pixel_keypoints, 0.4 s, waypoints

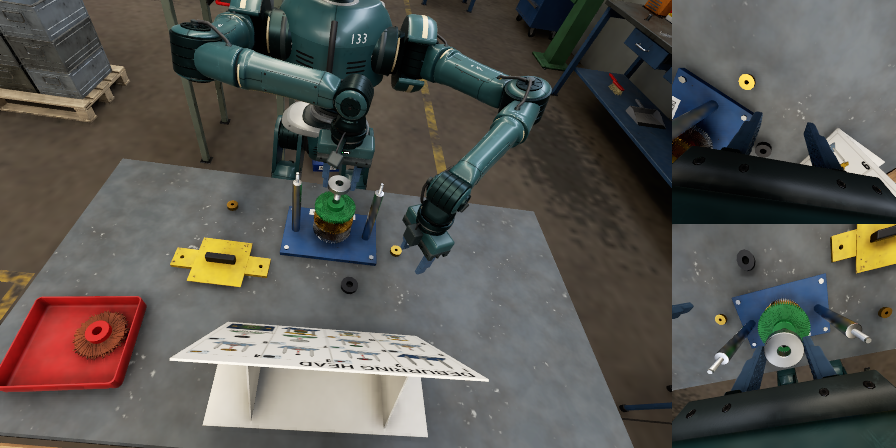R 8 -93 728, -11 61 78, -99 -12 -5, 51. L 177 74 740, -12 62 77, 36 75 -55, 59. Base. Camera 713, 12 -62 -78

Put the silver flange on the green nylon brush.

R508387531514451526489446527 L594497500 B500500500
